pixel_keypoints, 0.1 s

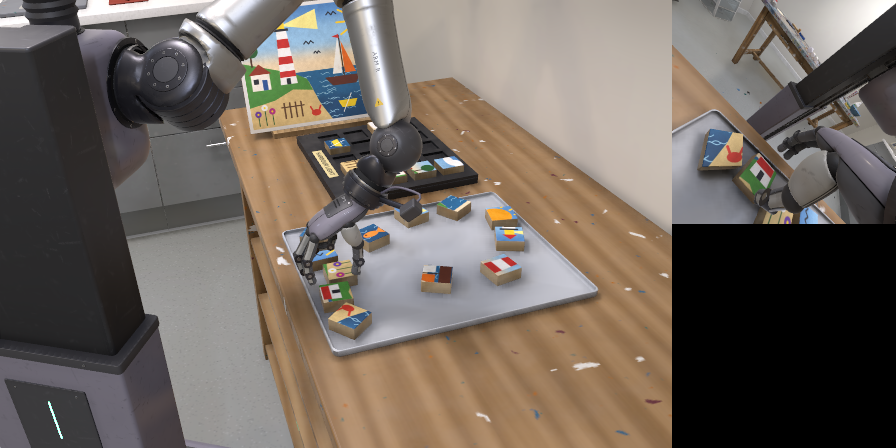R -4 68 975, 5 86 50, -98 14 -14, 51, tips 13 7 104, 20 71 106, 5 71 106, -8 34 55. Base. Camera 610, -5 -86 -51

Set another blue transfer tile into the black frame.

R492459500523563501471575500t500500500i500500500m500500500r500500499 B500500500
